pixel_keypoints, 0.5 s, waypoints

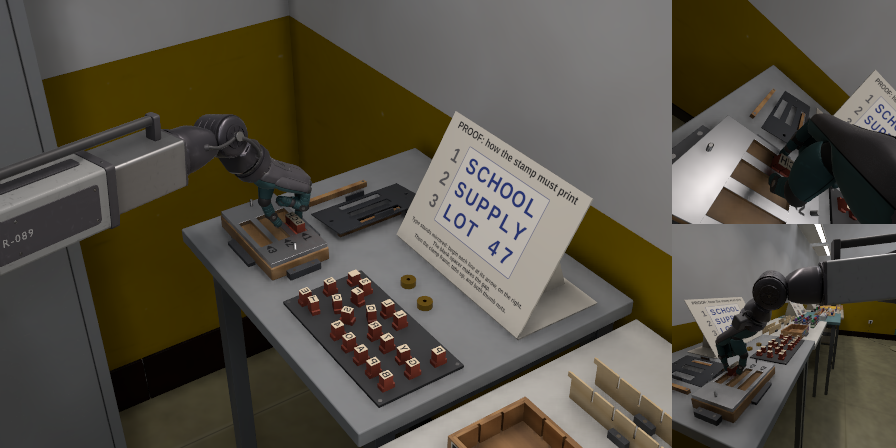R -84 -13 1653, 4 83 56, 88 -29 37, 7, tips 15 28 122, 16 68 123, 7 32 71, -8 29 67, -17 31 58. Base. Camera 963, -4 -83 -56

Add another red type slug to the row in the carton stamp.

R446396498442489498459481499t500497500i500502500m499503513r499502509l499501510
